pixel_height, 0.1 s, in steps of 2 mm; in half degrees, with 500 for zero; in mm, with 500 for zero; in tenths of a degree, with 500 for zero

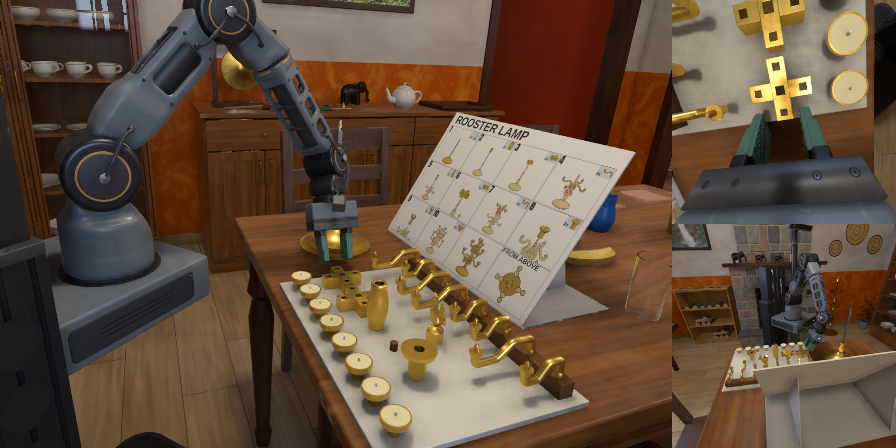R 15 391 885, 14 92 -37, -94 0 -35, 38. Base. Camera 1211, 1 35 94, 100 -4 0

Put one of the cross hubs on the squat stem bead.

R334253410500500500500 B500500500
